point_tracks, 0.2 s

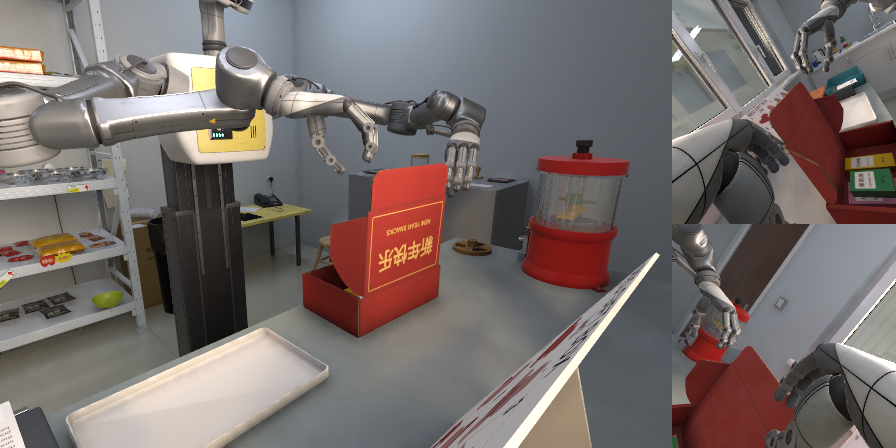R 30 -111 648, 44 88 18, 89 -40 -20, 33, tips 14 26 134, 25 74 135, 6 76 135, -11 75 131. L 257 -81 836, -17 99 -4, 23 8 97, 69, tips 12 -9 134, 25 -94 135, 6 -94 135, -12 -94 131. Base. Camera 1165, 0 -97 -25
0: (321.4, 93.7, 0.626)
1: (338.4, 165.7, 0.653)
2: (366.1, 152.4, 0.642)
3: (0.014, 0.026, 0.134)
4: (0.025, 0.074, 0.135)
5: (0.006, 0.076, 0.135)
6: (-0.011, 0.075, 0.131)
10: (458.0, 134.5, 0.841)
11: (448.4, 190.1, 0.879)
12: (451.3, 183.2, 0.792)
13: (0.012, -0.009, 0.134)
14: (0.025, -0.094, 0.135)
15: (0.006, -0.094, 0.135)
16: (-0.012, -0.094, 0.131)
base: (0.000, 0.000, 0.000)

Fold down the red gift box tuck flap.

0: (336.4, 90.9, 0.635)
1: (353.2, 161.9, 0.655)
2: (378.9, 149.4, 0.636)
3: (0.015, 0.028, 0.133)
4: (0.025, 0.072, 0.135)
5: (0.006, 0.074, 0.135)
10: (460.9, 138.0, 0.827)
11: (447.6, 193.5, 0.870)
12: (457.6, 189.1, 0.781)
13: (0.012, -0.008, 0.134)
14: (0.025, -0.093, 0.135)
